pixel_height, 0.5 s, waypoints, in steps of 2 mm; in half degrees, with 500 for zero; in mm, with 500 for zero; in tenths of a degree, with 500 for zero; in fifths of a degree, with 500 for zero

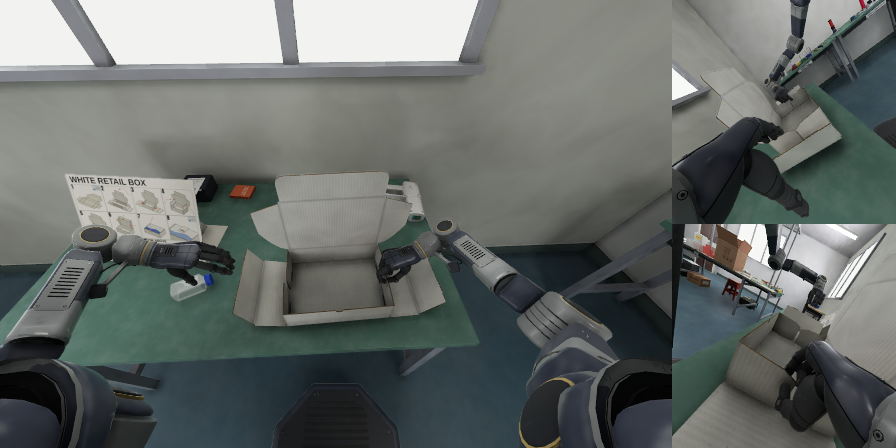R 150 637 328, -34 90 -27, -92 -38 -10, 0, tips 16 38 104, 19 53 109, 6 45 62, -10 43 56, -21 42 50. L -335 540 297, 37 93 4, -92 37 -11, 96, tips 15 12 123, 21 -106 124, 4 -106 126, -13 -107 122, -28 -104 102. Base. Head 0 48. Camera 1449, 0 74 67, 100 0 0

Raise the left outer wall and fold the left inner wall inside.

R383283402496500500500t503515492i504480483m500500500r500500500l500499502 L218281439502500488476t500485501i500517501m500517500r500516500l500510505 B500500500
